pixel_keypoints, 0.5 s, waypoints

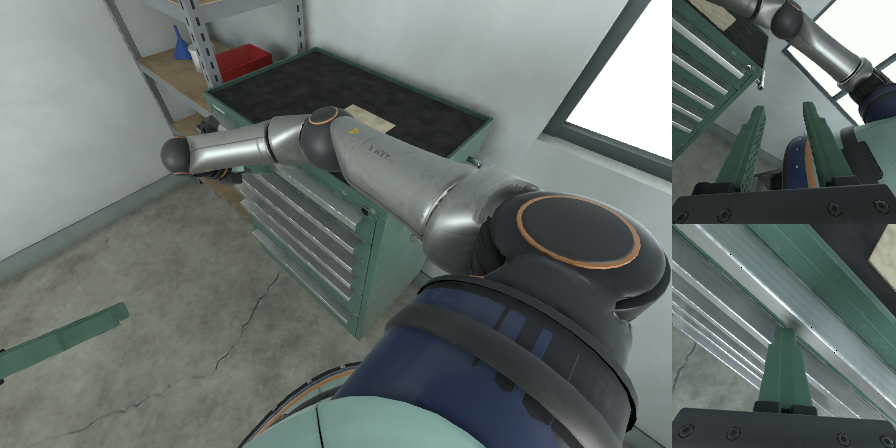R -179 -134 711, 41 -6 91, 91 -6 -41, 0. L -225 93 278, 81 -36 46, 45 -13 -89, 39. Camera 534, 0 -61 -79

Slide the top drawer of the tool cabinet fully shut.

R392411503425420502431418502 L117753503265646503281630503
